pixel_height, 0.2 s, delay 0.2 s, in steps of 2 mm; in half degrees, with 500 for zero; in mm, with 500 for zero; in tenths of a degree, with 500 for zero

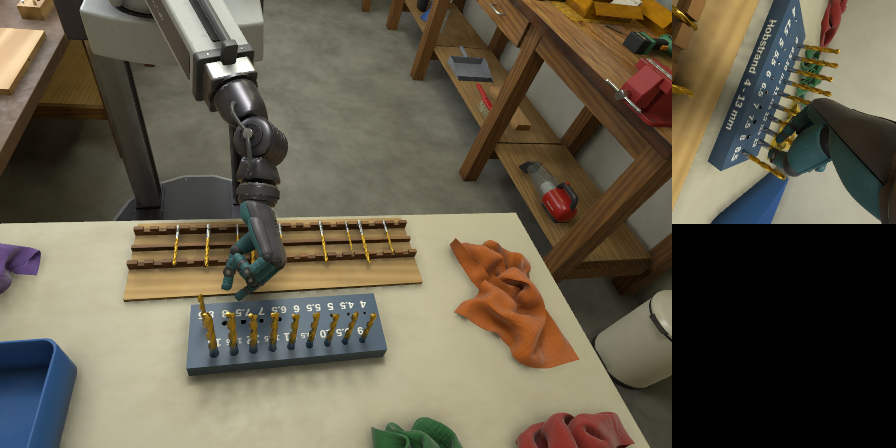R -74 563 331, -56 57 -60, 80 20 -56, 0, tips 21 35 123, 21 60 122, 6 29 74, -9 26 81, -17 28 71. Base. Camera 1468, 11 75 65, 99 -15 0

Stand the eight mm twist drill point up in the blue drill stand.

R251273455532485488501t500500500i500499500m500500500r500500500l500500500 B500500500
